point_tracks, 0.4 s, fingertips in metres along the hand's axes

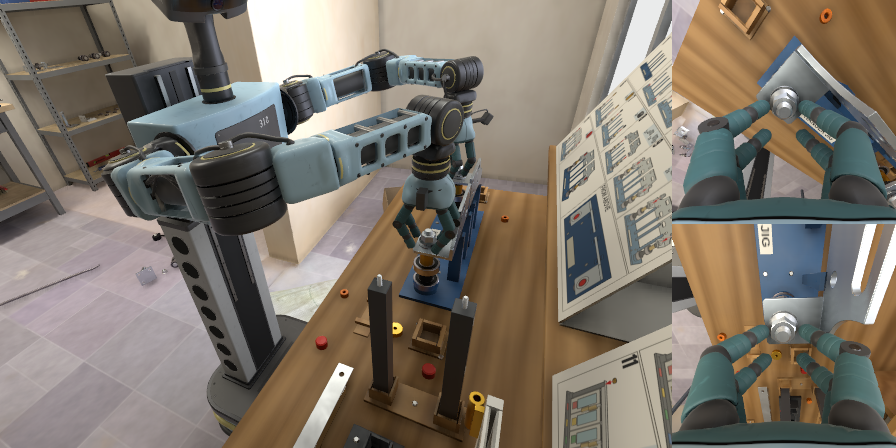R 166 27 651, 9 83 55, 89 18 -43, 30, tips 18 -23 131, 19 23 131, -19 22 131, -19 -22 131. L 290 -137 878, 10 83 55, 26 52 -82, 29, tips 19 23 131, 19 -23 131, -19 -22 131, -19 22 131. Base. Camera 543, -10 -83 -55
0: (428.5, 179.2, 0.585)
1: (411.8, 235.1, 0.662)
2: (438.8, 240.5, 0.640)
3 thumb: (0.018, -0.023, 0.131)
4 index: (0.019, 0.023, 0.131)
5 middle: (-0.019, 0.022, 0.131)
6 ring: (-0.019, -0.022, 0.131)
10: (456.0, 120.1, 0.812)
11: (457.0, 171.7, 0.858)
12: (446.5, 164.0, 0.898)
13 thumb: (0.019, 0.023, 0.131)
14 index: (0.019, -0.023, 0.131)
15 middle: (-0.019, -0.022, 0.131)
16 ring: (-0.019, 0.022, 0.131)
base: (0.000, 0.000, 0.000)

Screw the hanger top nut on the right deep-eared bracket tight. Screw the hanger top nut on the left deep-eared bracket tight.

0: (426.2, 178.9, 0.587)
1: (413.7, 234.2, 0.663)
2: (433.4, 240.4, 0.642)
3 thumb: (0.019, -0.020, 0.131)
4 index: (0.019, 0.015, 0.131)
5 middle: (-0.019, 0.015, 0.131)
6 ring: (-0.019, -0.016, 0.131)
10: (455.7, 119.6, 0.814)
11: (453.4, 169.5, 0.869)
12: (449.5, 165.1, 0.891)
13 thumb: (0.019, 0.018, 0.131)
14 index: (0.019, -0.015, 0.131)
15 middle: (-0.019, -0.015, 0.131)
16 ring: (-0.019, 0.017, 0.131)
